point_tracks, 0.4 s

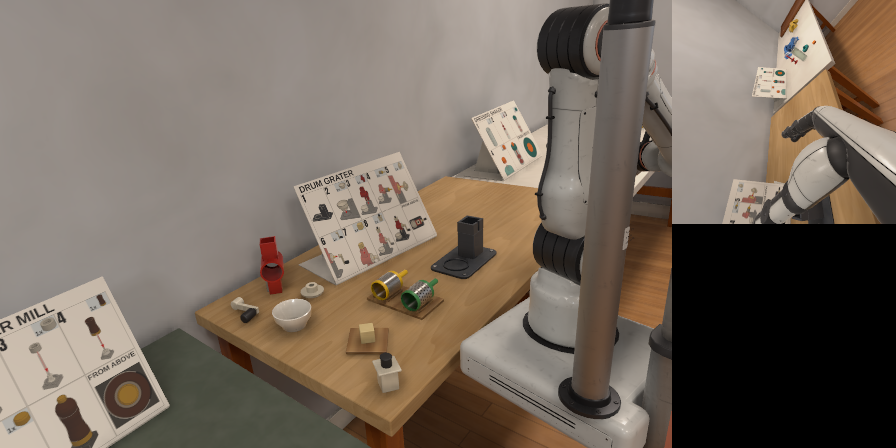R 570 -184 1212, -80 -10 59, 59 4 81, 136, tips 21 -15 176, 34 143 179, 9 148 178, -14 57 94, -31 56 86. Base. Camera 1480, -11 -92 -37
0: (614.6, 151.0, 1.141)
1: (553.5, 145.1, 1.149)
2: (566.4, 155.0, 1.275)
3: (0.021, -0.015, 0.176)
4: (0.034, 0.143, 0.179)
5: (0.009, 0.148, 0.178)
6: (-0.014, 0.057, 0.094)
7: (-0.031, 0.056, 0.086)
base: (0.000, 0.000, 0.000)

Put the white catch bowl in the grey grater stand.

0: (595.8, 149.3, 1.165)
1: (539.3, 154.3, 1.160)
2: (545.2, 157.5, 1.287)
3: (0.021, -0.008, 0.176)
4: (0.034, 0.142, 0.178)
5: (0.009, 0.141, 0.178)
7: (-0.030, 0.056, 0.085)
